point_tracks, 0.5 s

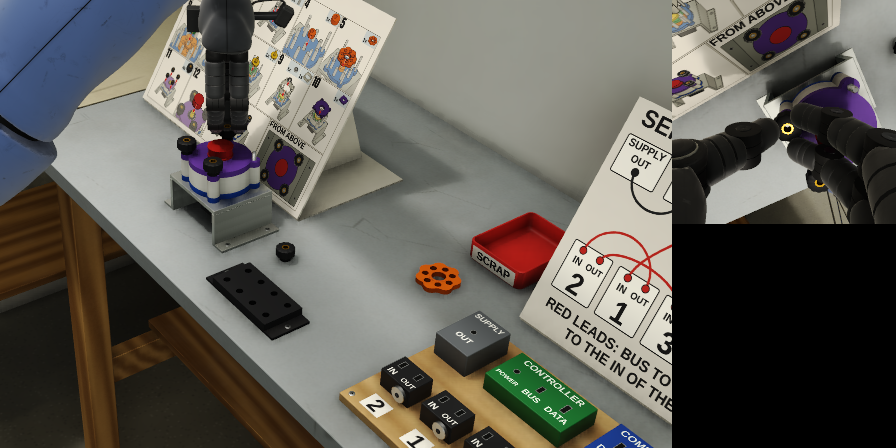R -146 -146 1441, -5 82 56, 10 57 -82, 6, tips 0 -15 176, 15 14 178, -15 14 178. Camera 832, 5 -82 -56
0: (225.5, 30.6, 1.373)
1: (225.9, 108.8, 1.452)
2: (226.1, 118.4, 1.430)
3: (0.000, -0.015, 0.176)
4: (0.015, 0.014, 0.178)
5: (-0.015, 0.014, 0.178)

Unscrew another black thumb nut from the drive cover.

0: (224.6, 32.2, 1.374)
1: (218.4, 113.1, 1.445)
2: (231.0, 117.2, 1.438)
3: (0.000, -0.013, 0.175)
4: (0.015, 0.010, 0.177)
5: (-0.015, 0.010, 0.177)
